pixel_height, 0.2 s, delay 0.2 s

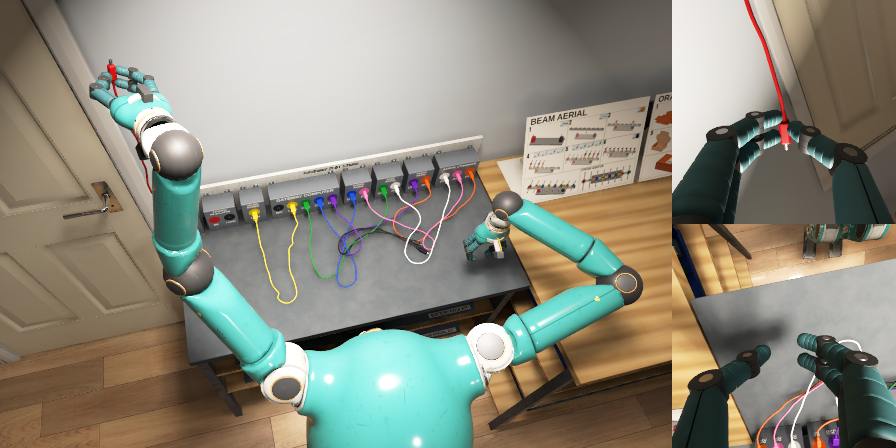R 430 1241 677, -1 100 -1, -99 -1 -11, 27, tips 0 -22 145, 12 22 147, -12 22 147. L -358 602 653, -60 13 79, -76 -40 -51, 5, tips 0 12 145, 12 -10 147, -12 -10 146. Base. Camera 1384, 2 85 53, 100 -2 0

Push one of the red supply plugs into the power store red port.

R480252144500500500501t500500500i500500500m500501500 L114078783500500500495t500480489i500517492m500516493 B500500500
